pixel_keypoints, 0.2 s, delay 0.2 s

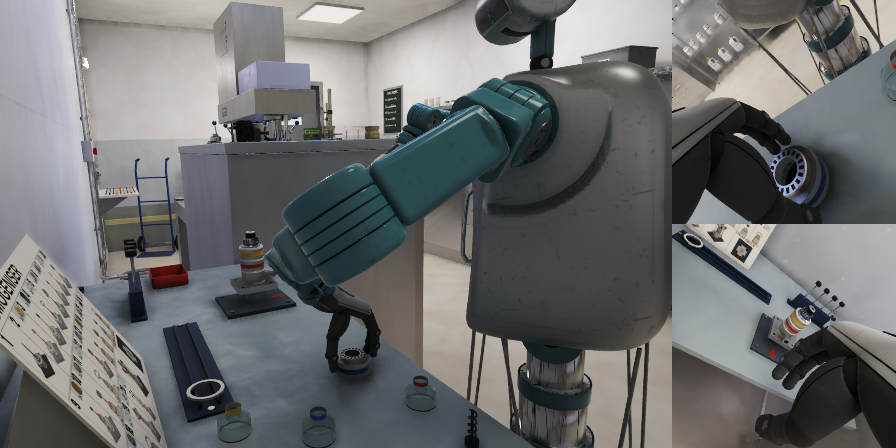R 129 -67 1125, 3 98 17, -98 6 -18, 38, tips 14 20 124, 24 73 125, 7 73 125. L 29 232 776, 3 99 17, -75 14 -64, 70, tips 15 -5 124, 24 -90 126, 7 -90 125. Base. Camera 393, -3 -98 -18

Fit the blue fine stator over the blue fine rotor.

R549388500t500500500i500500500m500500500 L513600501503706515527689488t500488500i500510499m500511499 B500500500
